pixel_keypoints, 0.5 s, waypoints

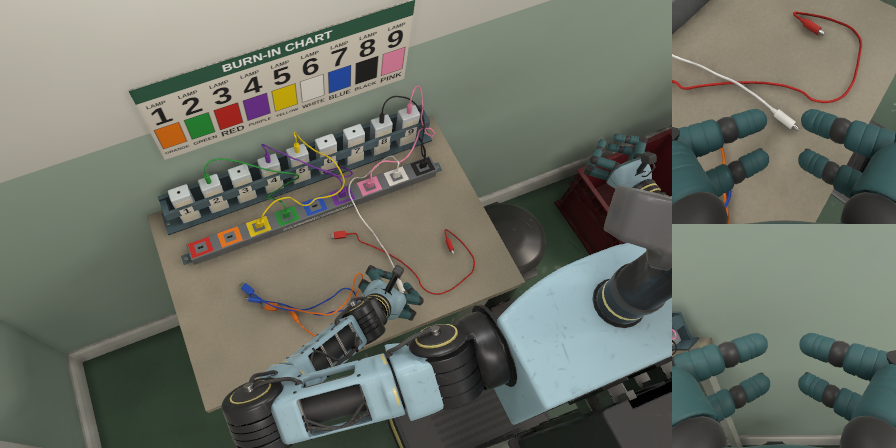R 584 -184 1334, -37 -81 46, 93 -35 14, 21, tips 19 -19 109, 19 19 109, -19 19 109, -19 -19 109. L 133 133 1318, 38 -22 90, 83 51 -23, 23, tips 19 19 109, 19 -20 109, -19 -20 109, -19 19 109. Base. Camera 2125, -1 -41 -91

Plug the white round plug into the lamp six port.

R796437500755378500772369500i500500500m500500500r500500500 L569597493575597506556597499t500500500i500500500m500499500r500501500 B500500500
